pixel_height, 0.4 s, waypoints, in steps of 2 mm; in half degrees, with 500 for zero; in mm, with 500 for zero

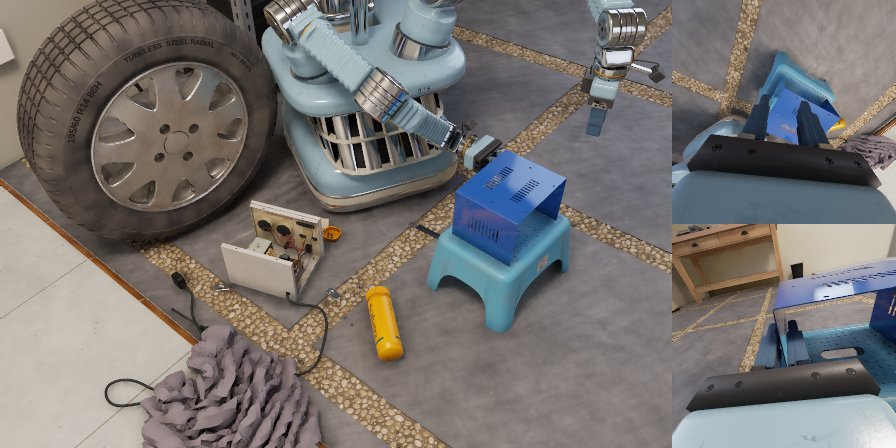R 379 1094 1259, 72 -1 -70, -70 0 -72, 14. L 504 889 1162, 0 100 0, -43 0 -90, 40. Camera 1356, -4 71 71, 100 6 0

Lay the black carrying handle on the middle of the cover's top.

R515169131500500500526
